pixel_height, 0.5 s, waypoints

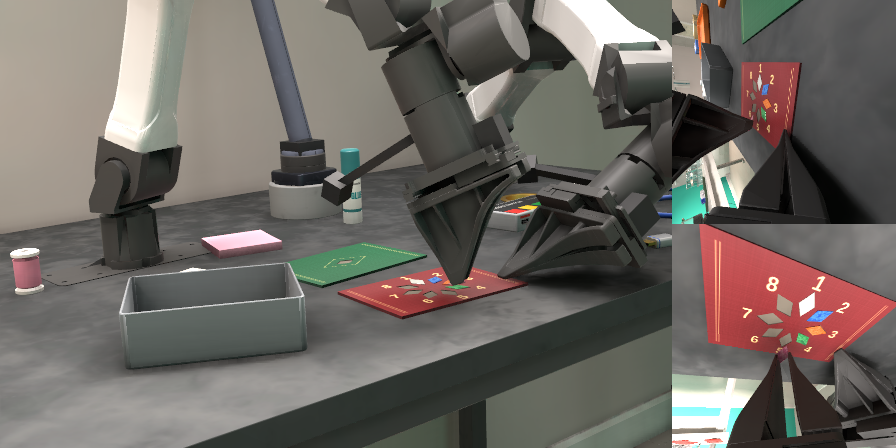R 98 210 761, 36 91 -19, 43 3 90, 11. L 156 226 810, -75 57 -33, 52 82 23, 0. Camera 236, -1 21 98, 100 5 0

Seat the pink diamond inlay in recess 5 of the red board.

R456277018500501500490 L508268011
